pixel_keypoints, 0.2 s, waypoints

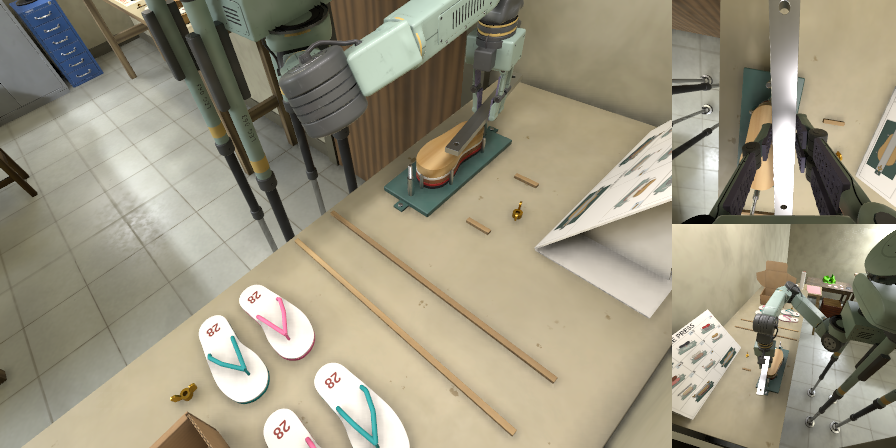R 304 -240 795, 18 63 75, 76 39 -51, 28. Base. Camera 632, -17 -63 -76

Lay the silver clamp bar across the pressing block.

R651237494636320493653329497 B501500500
